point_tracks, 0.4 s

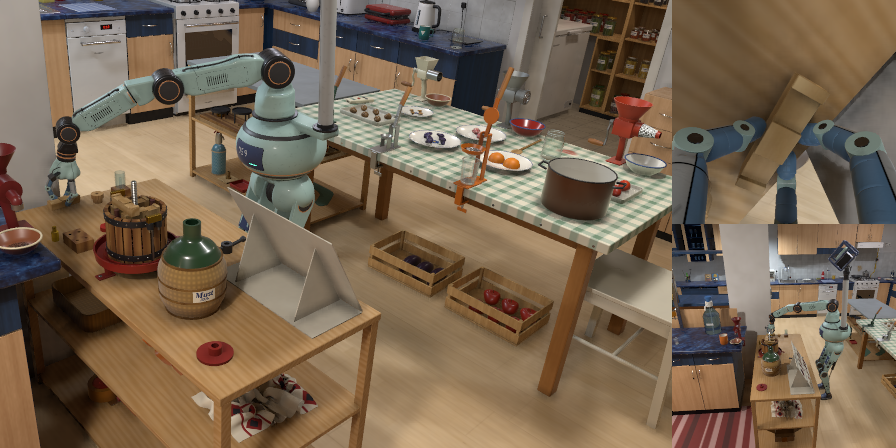R -930 -84 2247, -23 88 41, -78 -42 46, 26, tips 0 -26 146, 15 11 144, -15 12 144. Base. Camera 1021, 8 -89 -44
0: (64.5, 166.1, 2.198)
1: (66.3, 201.1, 2.237)
2: (58.3, 195.6, 2.258)
3: (0.000, -0.026, 0.146)
4: (0.015, 0.011, 0.144)
5: (-0.015, 0.012, 0.144)
base: (0.000, 0.000, 0.000)

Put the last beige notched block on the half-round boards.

0: (75.0, 153.5, 2.154)
1: (77.0, 188.6, 2.198)
2: (70.0, 185.5, 2.208)
3: (0.000, -0.017, 0.143)
4: (0.013, 0.005, 0.142)
5: (-0.013, 0.005, 0.142)
